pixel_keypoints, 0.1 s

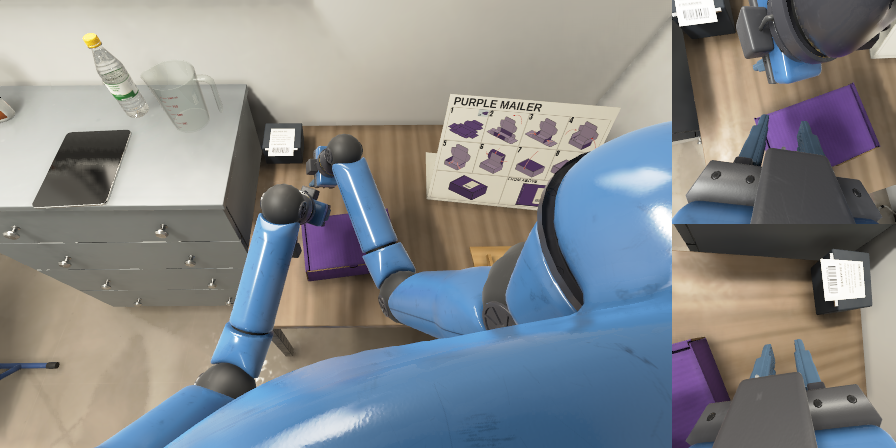R -58 -130 892, -34 10 94, -4 -100 9, 30. L -48 -32 782, 20 0 98, 93 32 -19, 43. Base. Camera 1599, 0 -50 -86

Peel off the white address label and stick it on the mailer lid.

R483414501472437507472410500 L465475500 B500500500
